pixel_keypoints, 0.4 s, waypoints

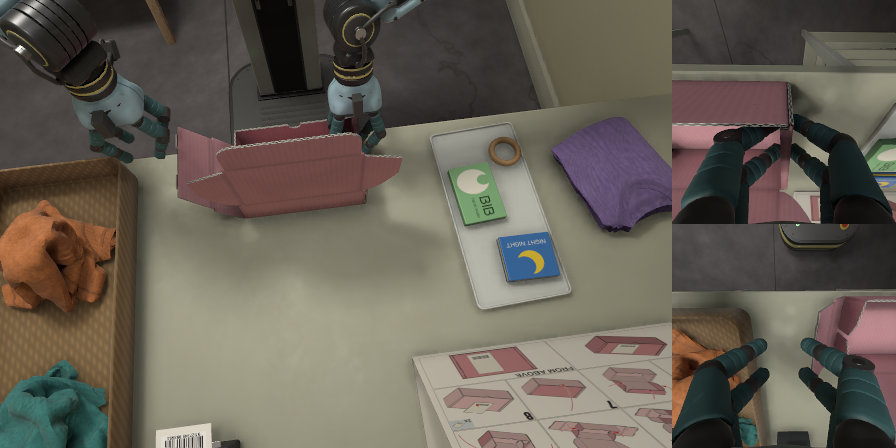R -296 -123 666, 4 39 92, 99 -13 2, 34, tips 18 -25 131, 19 25 131, -19 24 131, -19 -24 131. L 36 -142 767, 7 63 77, 99 -13 2, 3, tips 19 11 130, 19 -8 130, -19 -8 130, -19 11 130. Base. Camera 1507, -2 -33 -94

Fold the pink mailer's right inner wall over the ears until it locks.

R282332569305403559335397558t500501500i500499500m500500500r500500500 L518294507524381506515382506t500480489i500532477m500530479r500469480 B500500500
